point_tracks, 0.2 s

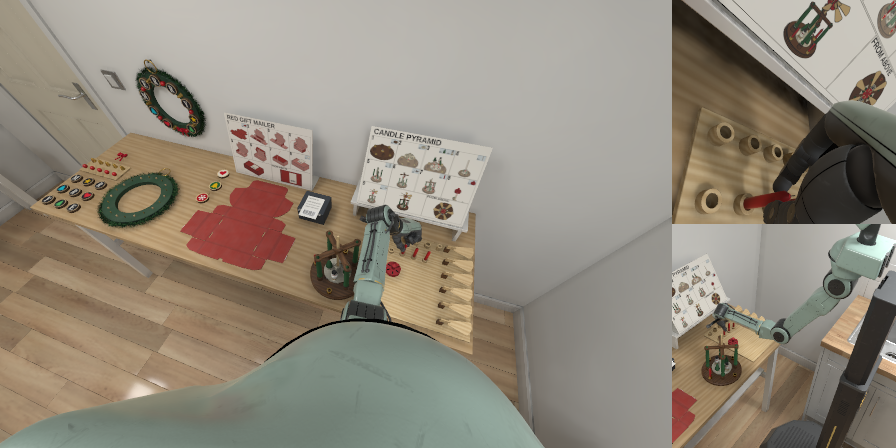R 268 84 1015, 22 77 60, 74 -53 40, 1, tips 20 42 149, 22 70 150, 8 52 90, -13 48 79. Base. Camera 936, 0 -60 -80
0: (402.2, 220.7, 0.942)
1: (402.7, 246.2, 1.011)
2: (406.1, 243.2, 1.019)
3: (0.020, 0.042, 0.149)
4: (0.022, 0.070, 0.150)
5: (0.008, 0.052, 0.090)
6: (-0.013, 0.048, 0.079)
base: (0.000, 0.000, 0.000)

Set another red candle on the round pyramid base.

0: (402.3, 220.6, 0.942)
1: (402.8, 246.1, 1.011)
2: (406.1, 243.1, 1.019)
3: (0.020, 0.045, 0.148)
4: (0.022, 0.067, 0.149)
5: (0.008, 0.052, 0.089)
